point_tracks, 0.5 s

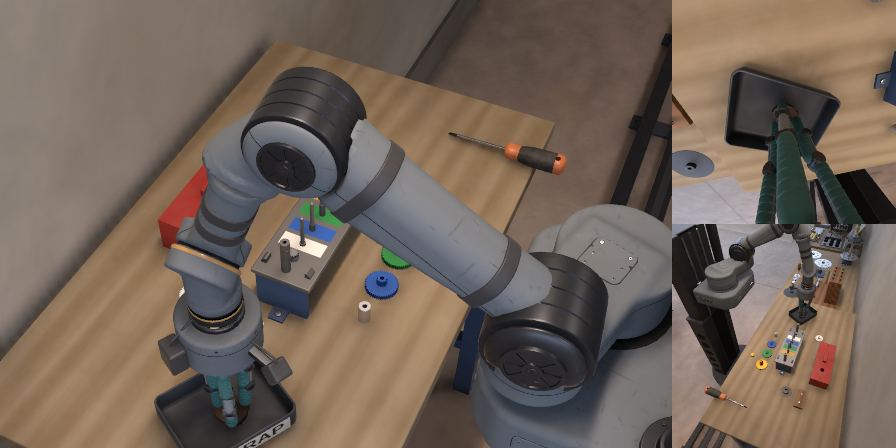R -136 232 1182, 0 67 74, -8 -74 67, 24. Base. Camera 1059, 0 -67 -74
0: (222.0, 349.7, 1.093)
1: (230.2, 417.8, 1.167)
2: (230.0, 387.9, 1.197)
base: (0.000, 0.000, 0.000)

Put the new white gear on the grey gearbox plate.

0: (220.5, 341.1, 1.080)
1: (228.9, 410.5, 1.154)
2: (228.8, 380.4, 1.184)
